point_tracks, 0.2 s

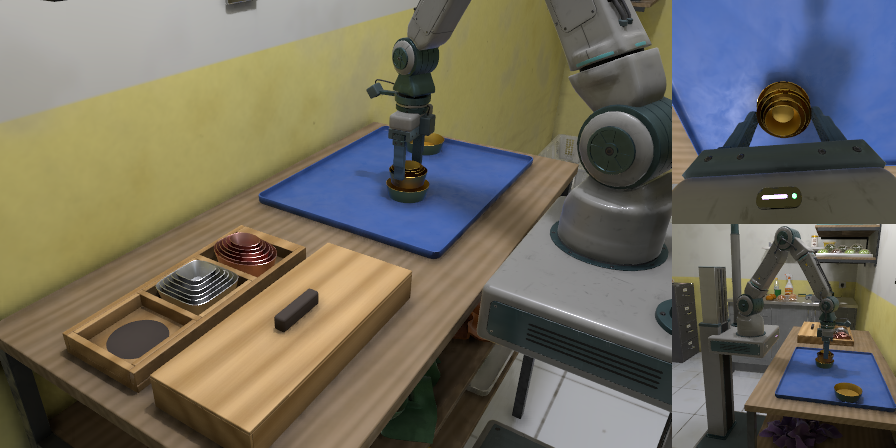R 149 -118 1207, 0 88 47, 50 -41 76, 78. Base. Camera 540, 0 -88 -48
0: (411.0, 108.4, 1.150)
1: (397.3, 173.5, 1.169)
2: (416.8, 157.6, 1.244)
base: (0.000, 0.000, 0.000)

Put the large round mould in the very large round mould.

0: (410.5, 116.7, 1.157)
1: (397.5, 180.6, 1.179)
2: (415.7, 165.3, 1.249)
